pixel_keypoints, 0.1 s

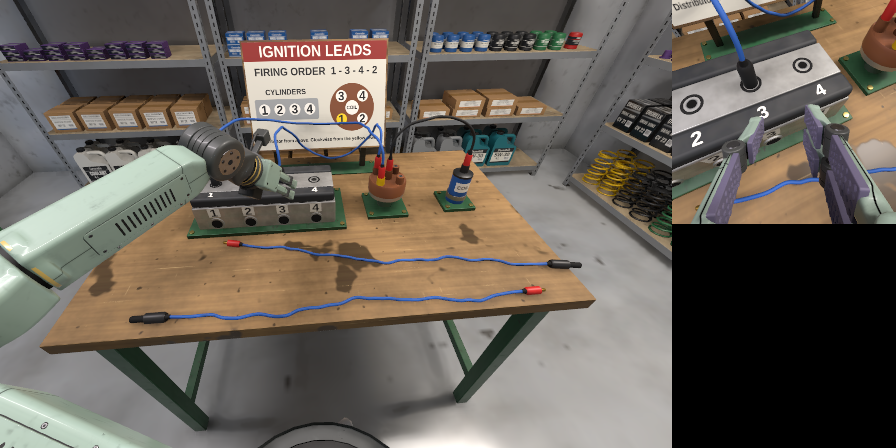R -130 -88 668, 22 9 97, 95 22 -24, 40. Base. Head -6 42. Camera 539, 0 -75 -66

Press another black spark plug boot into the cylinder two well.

R450421492454445491478450497
